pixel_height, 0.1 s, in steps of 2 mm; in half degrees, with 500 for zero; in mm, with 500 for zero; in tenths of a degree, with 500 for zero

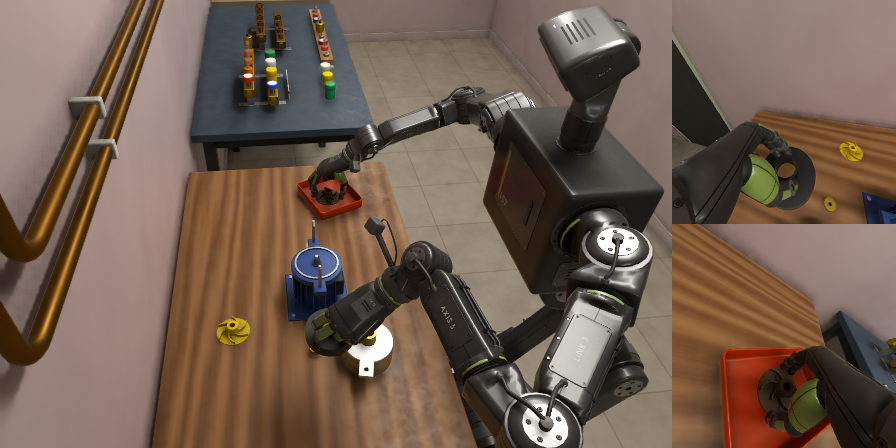R -1 971 1234, -1 100 -1, -98 0 22, 65, tips 15 11 125, 24 91 127, 5 91 125, -10 43 56, -22 42 51. L 5 768 602, -33 87 37, 74 0 67, 31, tips 14 -23 124, 23 -68 125, 6 -70 125, -10 -43 56, -22 -42 51. Base. Camera 1772, 1 66 75, 100 -2 0

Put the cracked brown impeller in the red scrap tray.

R328193400500500500486t500510499i499497500m500493500r500499500l501499501 L330321502500500500485t502474492i499513496m500513496r500501500l501501501 B500500500
